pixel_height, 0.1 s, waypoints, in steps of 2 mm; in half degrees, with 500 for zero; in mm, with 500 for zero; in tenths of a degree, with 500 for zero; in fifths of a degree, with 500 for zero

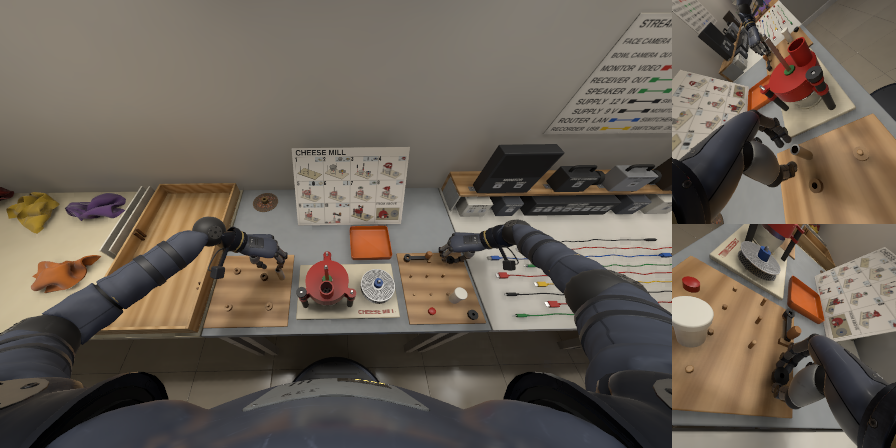R 412 748 382, 0 100 0, -96 0 27, 22, tips 15 29 124, 24 66 125, 6 65 125, -10 40 63, -21 40 57. L -202 663 318, 0 100 0, -98 0 -18, 29, tips 15 -24 124, 24 -69 125, 7 -69 125, -10 -40 66, -21 -39 60. Base. Head 0 54. Camera 1625, 0 81 58, 100 0 0

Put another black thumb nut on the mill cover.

R448253460500499500486t501514496i499493498m500492497r500500497l501500498 L270264481500500500501t500500500i500500500m500500500r500500501l501500500 B500500500 E499500
